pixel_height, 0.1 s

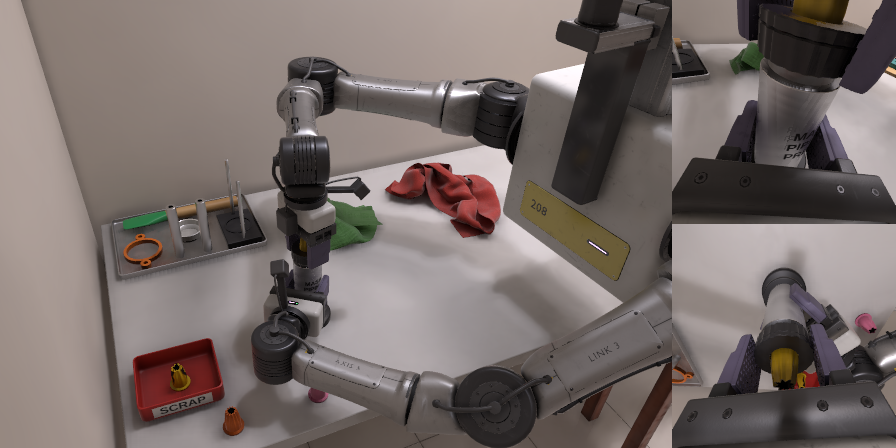R -45 583 734, 0 100 0, 61 0 -79, 52. L -46 663 735, 25 7 97, 97 0 -25, 49. Base. Camera 742, 0 58 81, 100 -1 0

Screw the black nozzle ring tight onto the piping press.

R306249158500554500490 L308283079500500500490 B500500500
